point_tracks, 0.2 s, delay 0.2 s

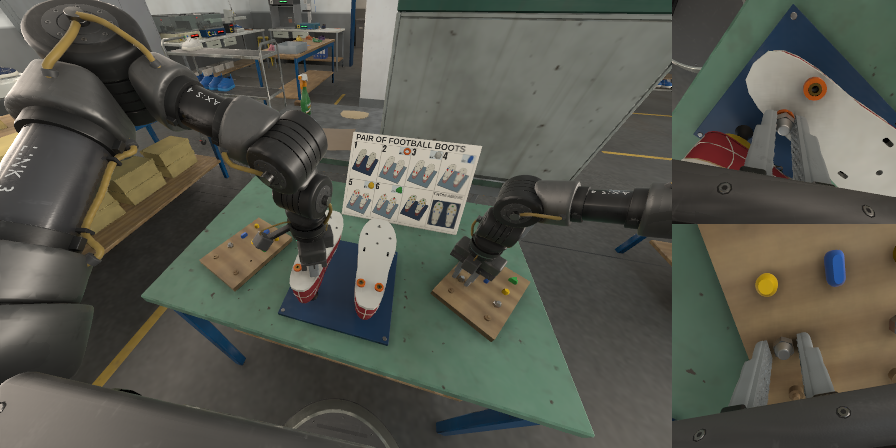R 363 154 643, 0 71 70, 65 54 -54, 25. L -51 97 503, 0 71 71, -22 -69 69, 15. Base. Camera 594, 0 -71 -71
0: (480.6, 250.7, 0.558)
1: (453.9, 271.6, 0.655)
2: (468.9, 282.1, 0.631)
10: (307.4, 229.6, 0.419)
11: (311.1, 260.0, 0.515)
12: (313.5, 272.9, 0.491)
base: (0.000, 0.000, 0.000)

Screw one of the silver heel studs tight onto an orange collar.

0: (480.7, 250.7, 0.559)
1: (454.0, 271.6, 0.655)
2: (469.0, 282.0, 0.631)
10: (307.6, 229.8, 0.420)
11: (315.6, 263.8, 0.509)
12: (309.0, 269.3, 0.499)
